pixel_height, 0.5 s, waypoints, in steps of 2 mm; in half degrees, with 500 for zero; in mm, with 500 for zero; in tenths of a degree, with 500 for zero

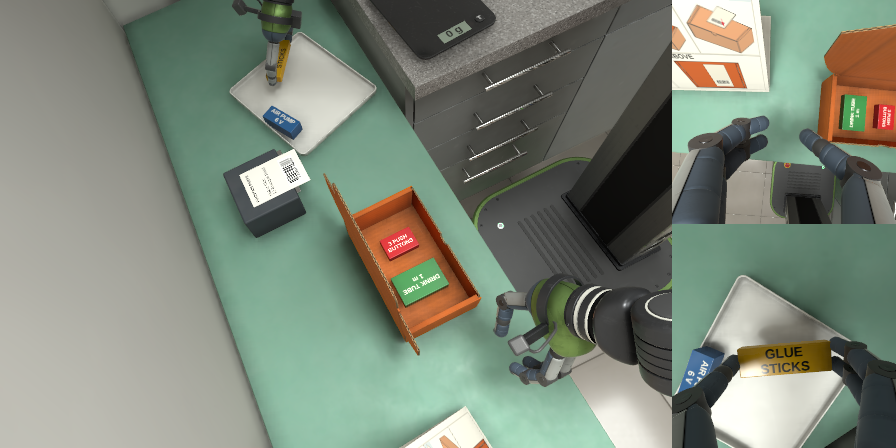R -229 790 723, -23 97 4, 16 0 99, 94, tips 0 -55 146, 12 56 147, -12 56 147. L 146 690 104, -31 94 -15, -43 0 90, 33, tips 0 26 145, 12 -24 146, -12 -25 147. Base. Camera 1656, -12 91 39, 99 13 0

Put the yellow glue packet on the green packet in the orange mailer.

R322107446500476500486t500511501i500491501m500489501 L513346483500500500499t500500500i500500500m500500500 B500500500
